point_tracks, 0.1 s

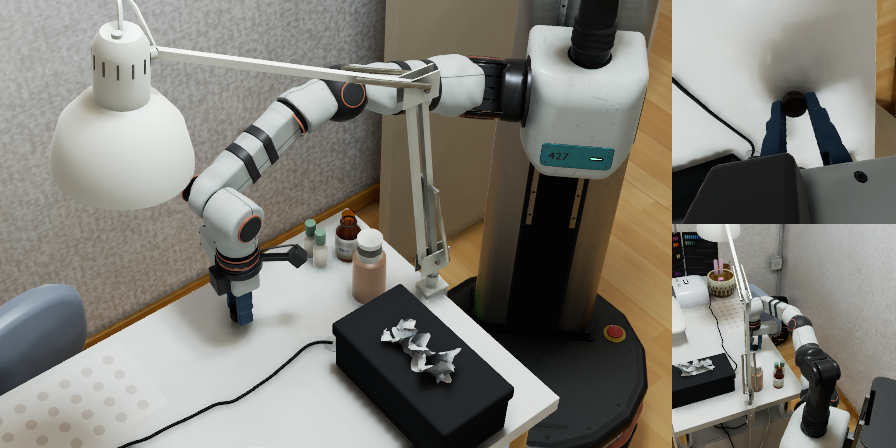R -142 139 1722, 0 71 71, -49 -62 62, 26. Camera 1348, 0 -71 -71
0: (237.7, 259.9, 1.637)
1: (249.2, 323.3, 1.707)
2: (236.0, 303.2, 1.736)

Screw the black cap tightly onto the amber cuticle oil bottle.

0: (244.3, 242.3, 1.647)
1: (252.0, 300.2, 1.726)
2: (246.2, 291.6, 1.739)
